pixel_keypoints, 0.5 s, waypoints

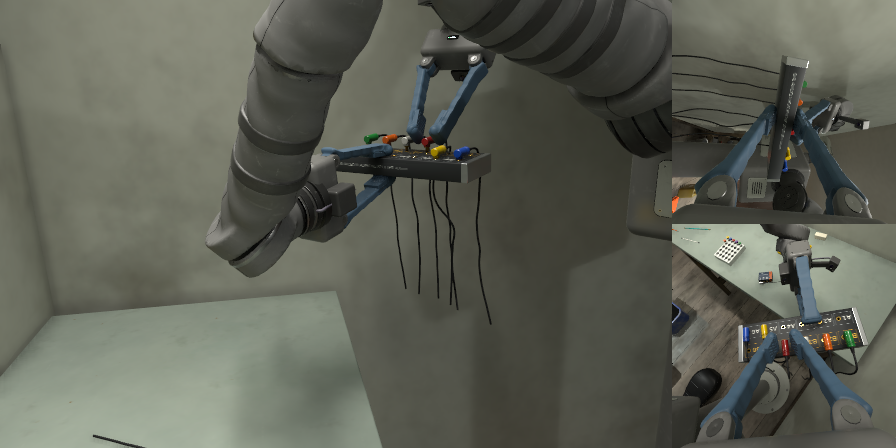R 126 -128 782, -36 89 -26, -78 -14 61, 18. L 61 -81 793, 62 -36 70, -13 -92 -36, 24. Camera 417, -5 -96 -28

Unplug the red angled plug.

R617254500602361500578360500 L489468516541415519543435508
